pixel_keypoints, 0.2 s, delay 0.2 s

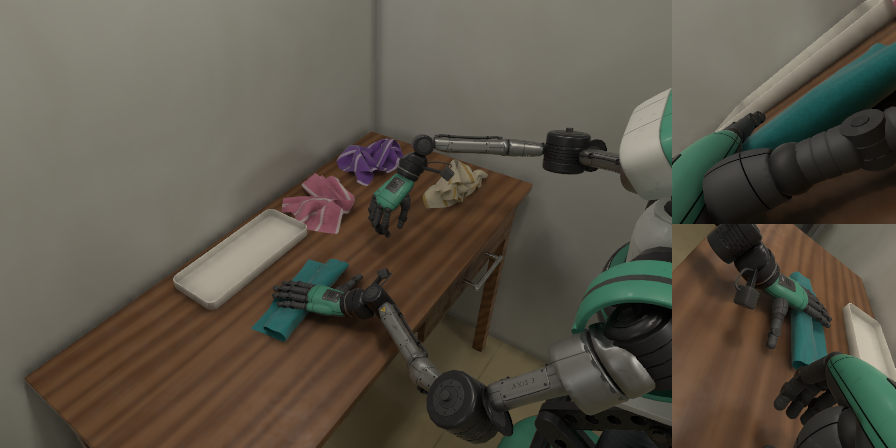R 145 10 1338, 4 78 63, -79 41 -46, 32, tips 15 23 124, 21 70 125, 4 71 125, -12 71 122, -27 72 109. L -57 219 1282, -36 61 71, 83 55 -5, 96, tips 122 -2 32, 26 -144 97, 4 -153 102, -18 -145 98, -40 -124 84. Base. Camera 1708, -4 -78 -62

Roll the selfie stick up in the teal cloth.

R557447500564497502547512499t500500500i500501500m500501500r500500500l500501500 L491594502493652502454613502t500501499i500501501m500501500r500500500l500502502
